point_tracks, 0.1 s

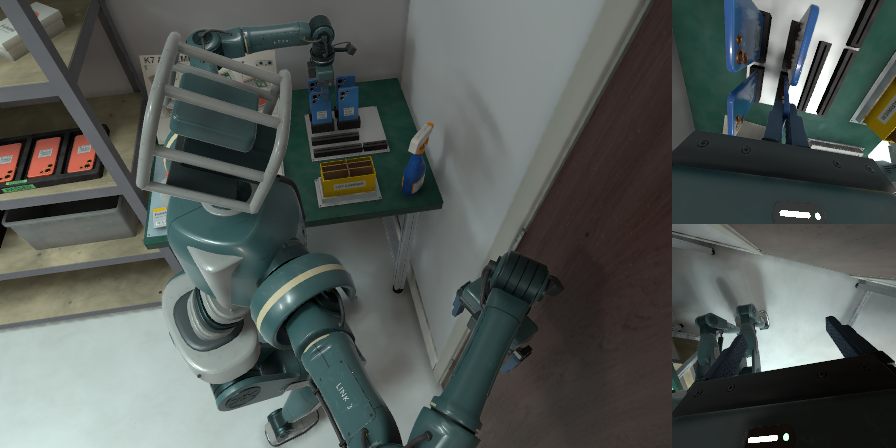R 251 194 769, 3 58 81, 54 67 -50, 110. L -32 -386 1347, 3 58 81, 15 80 -58, 7. Base. Camera 1739, -3 -58 -81
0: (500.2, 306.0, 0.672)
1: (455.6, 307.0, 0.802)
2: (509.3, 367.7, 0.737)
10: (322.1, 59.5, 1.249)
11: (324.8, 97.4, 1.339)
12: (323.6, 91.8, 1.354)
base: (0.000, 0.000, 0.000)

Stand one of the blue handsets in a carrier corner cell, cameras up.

0: (500.2, 305.8, 0.672)
1: (455.6, 307.0, 0.802)
2: (509.3, 367.7, 0.737)
10: (321.7, 54.6, 1.236)
11: (324.4, 92.5, 1.328)
12: (323.5, 88.2, 1.340)
